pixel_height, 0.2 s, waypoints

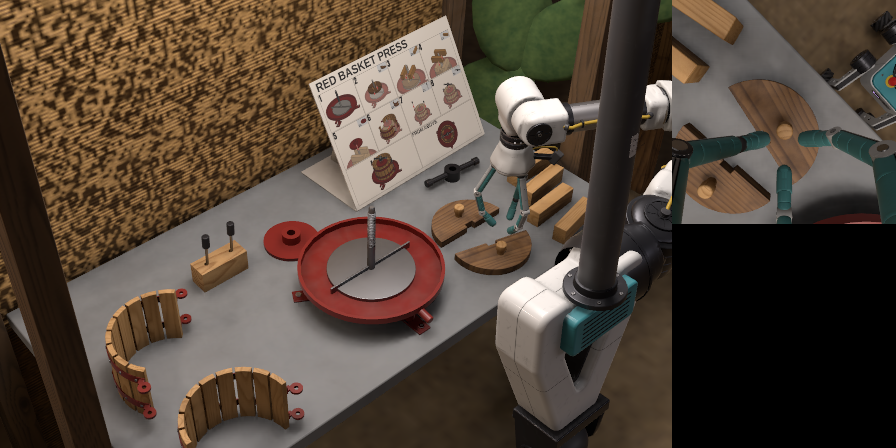R 322 1318 1490, 0 100 0, -59 0 -81, 32, tips 0 -22 200, 19 11 200, -19 11 200. Base. Camera 1422, -1 66 75, 100 1 0

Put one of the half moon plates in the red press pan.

R502233069500500500501t500500500i500500500m500500500 B500500500
